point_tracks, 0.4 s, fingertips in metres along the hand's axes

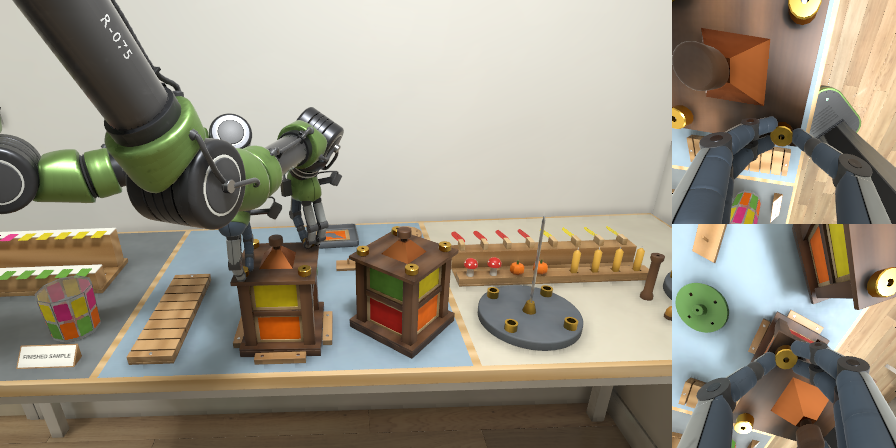R -58 29 975, 7 93 37, 55 28 -79, 15, tips 0 -16 145, 12 16 146, -12 15 146. L -174 83 869, 4 88 47, 4 47 -88, 15, tips 0 16 144, 12 -15 146, -12 -16 146. Base. Camera 624, -4 -91 -42
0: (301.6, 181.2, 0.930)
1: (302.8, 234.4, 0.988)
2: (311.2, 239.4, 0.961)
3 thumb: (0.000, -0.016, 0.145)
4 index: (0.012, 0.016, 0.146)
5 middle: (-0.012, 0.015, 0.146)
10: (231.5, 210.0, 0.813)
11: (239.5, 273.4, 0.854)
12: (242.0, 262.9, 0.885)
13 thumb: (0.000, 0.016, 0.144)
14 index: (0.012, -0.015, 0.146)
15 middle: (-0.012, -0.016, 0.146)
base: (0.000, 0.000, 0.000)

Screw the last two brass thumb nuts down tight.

0: (302.5, 181.0, 0.930)
1: (305.6, 234.8, 0.984)
2: (309.4, 238.1, 0.967)
3 thumb: (0.000, 0.001, 0.137)
4 index: (0.012, 0.004, 0.141)
5 middle: (-0.012, 0.002, 0.141)
10: (231.1, 209.7, 0.813)
11: (239.0, 271.2, 0.860)
12: (241.8, 265.1, 0.877)
13 thumb: (0.000, 0.000, 0.138)
14 index: (0.012, -0.004, 0.141)
15 middle: (-0.012, -0.003, 0.141)
